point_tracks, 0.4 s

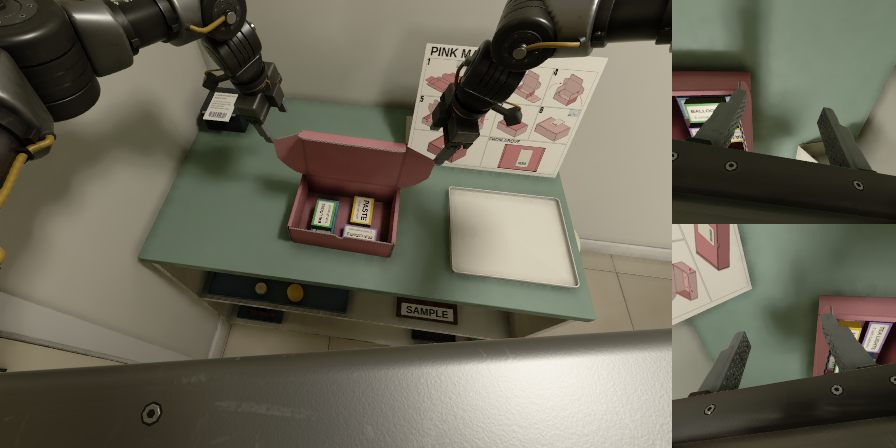R 219 -175 695, -11 28 96, -1 96 -28, 72. L -135 -228 723, 17 32 93, 30 -92 26, 73. Base. Camera 730, 0 -49 -87
0: (464.2, 107.0, 0.580)
1: (435.3, 122.8, 0.708)
2: (438.7, 161.0, 0.682)
10: (252.9, 82.4, 0.612)
11: (281.9, 104.4, 0.735)
12: (267.5, 138.9, 0.711)
base: (0.000, 0.000, 0.000)

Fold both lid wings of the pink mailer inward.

0: (445.9, 113.6, 0.575)
1: (418.4, 134.2, 0.702)
2: (422.3, 171.0, 0.668)
10: (266.5, 92.5, 0.601)
11: (293.7, 119.1, 0.725)
12: (278.2, 152.1, 0.692)
